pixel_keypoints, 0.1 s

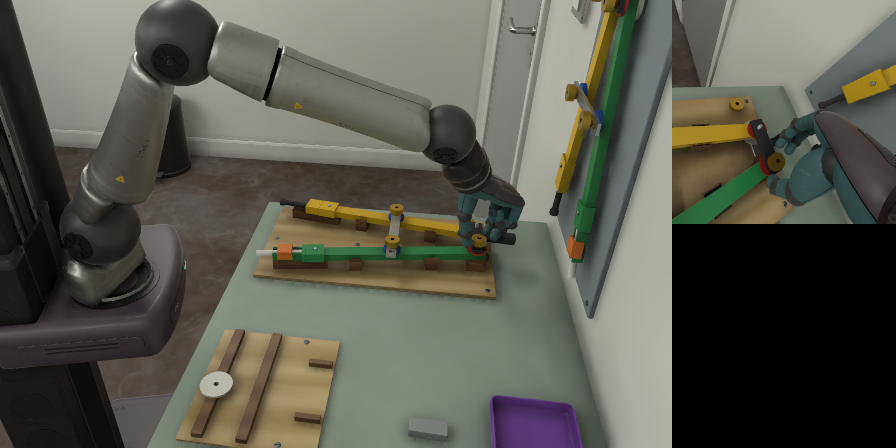R 231 18 934, -1 84 54, 85 -28 45, 35, tips 15 22 124, 24 72 125, 7 72 126, -10 41 62, -22 40 56. Base. Camera 593, -1 -84 -54

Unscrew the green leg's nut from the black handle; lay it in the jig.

R653413499627513511657511488t500500500i500499500m500500500r500500502l500500501 B500500500
